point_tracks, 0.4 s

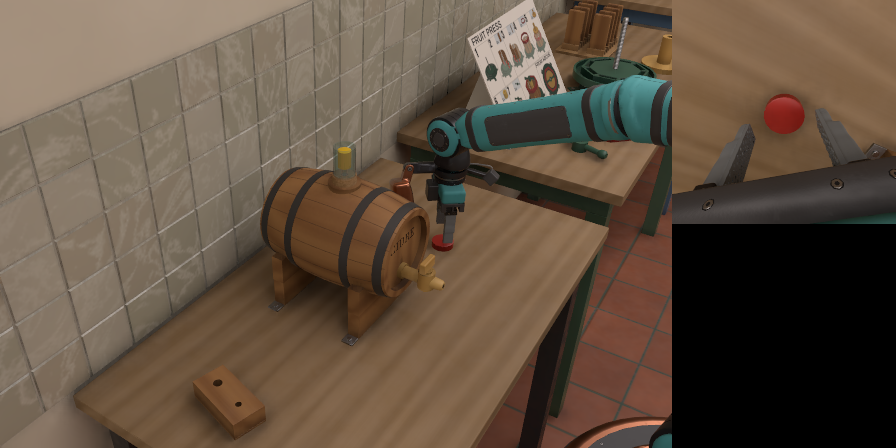R 232 8 1514, 0 83 55, 6 55 -83, 64. Camera 898, -1 -83 -56
0: (448.3, 177.8, 1.447)
1: (439.9, 215.9, 1.549)
2: (447.3, 237.9, 1.479)

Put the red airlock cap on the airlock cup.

0: (448.0, 181.1, 1.450)
1: (439.7, 218.7, 1.552)
2: (447.0, 240.9, 1.482)
